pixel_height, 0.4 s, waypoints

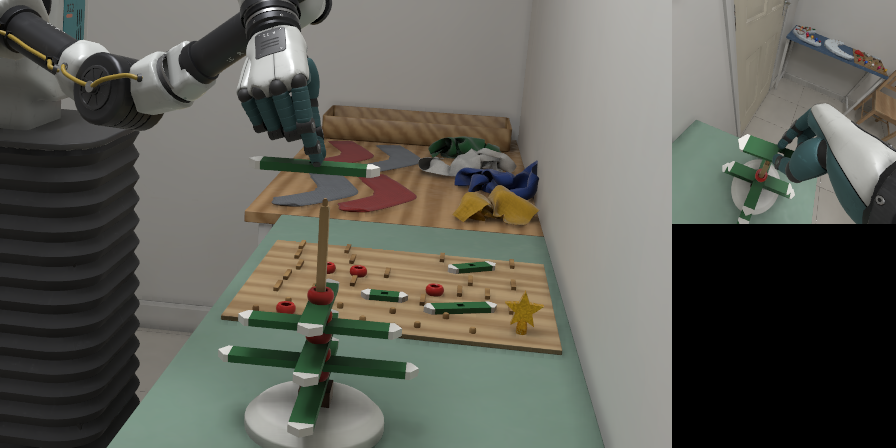R -11 193 971, 35 93 -4, -13 0 -99, 2, tips 15 34 124, 16 59 125, 7 45 63, -10 43 56, -22 42 51. Base. Camera 513, 1 27 96, 100 -5 0

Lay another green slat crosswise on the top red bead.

R326178289501502498498t502515495i502486495m500500500r500500500l501499501 B500500500
